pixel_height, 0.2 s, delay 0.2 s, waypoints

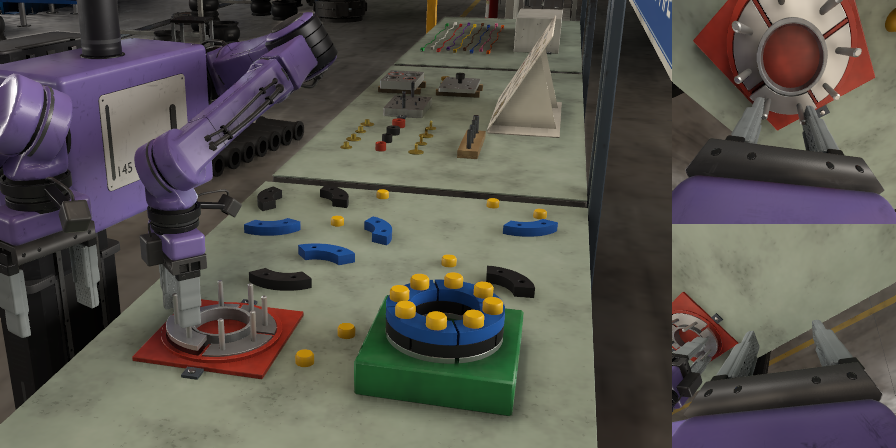R -307 414 816, 0 100 0, -62 0 -79, 76. L -216 532 1049, 0 100 0, 50 0 -87, 55. Base. Camera 595, 0 36 93, 100 0 0

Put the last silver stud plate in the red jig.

R053307181500500500500 L181314052500502500490 B501500500
